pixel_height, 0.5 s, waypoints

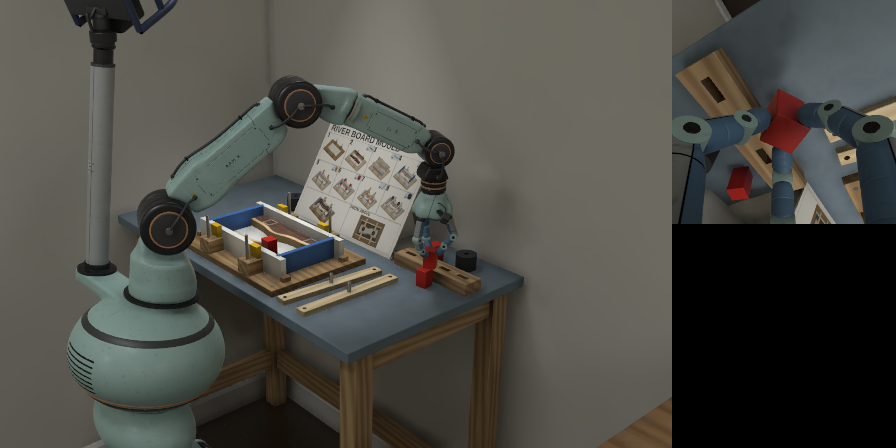R 226 819 1872, 1 100 0, -95 1 30, 27, tips 0 -20 144, 20 9 146, -21 10 146. Base. Camera 931, 0 37 93, 100 0 0

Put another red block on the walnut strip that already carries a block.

R354223138500463501485t500506498i486494494m514494494 B500500500
